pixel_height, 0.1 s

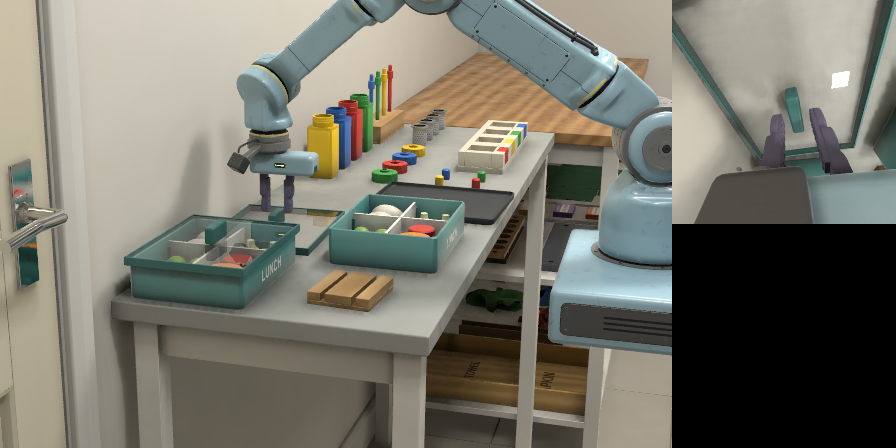R -106 469 1759, 0 100 -1, 96 0 -26, 26. Base. Camera 516, 0 28 96, 100 0 0

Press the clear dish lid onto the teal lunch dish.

R270214027
